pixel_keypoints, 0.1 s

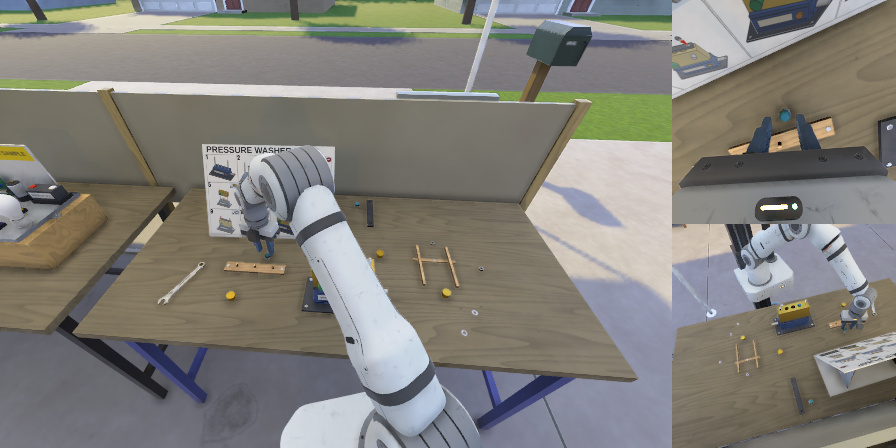R -234 85 889, 1 74 67, 94 22 -25, 35. Base. Camera 703, 0 -74 -67

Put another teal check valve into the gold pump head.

R423499505423536505437542505 B500500500
